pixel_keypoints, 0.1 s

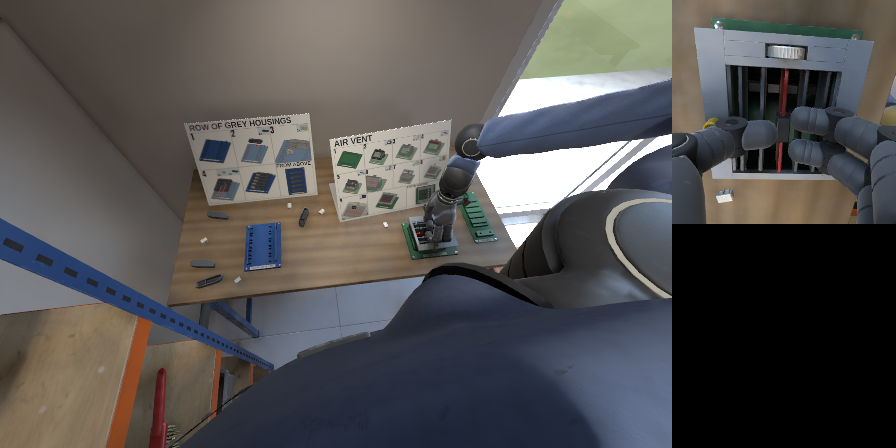R 324 26 949, 1 58 82, 13 81 -57, 9, tips 0 -17 159, 15 15 160, -15 15 160. Camera 1720, 0 -53 -85

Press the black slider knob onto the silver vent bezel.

R604477500592506497593513503t500501499i500500500m500500500
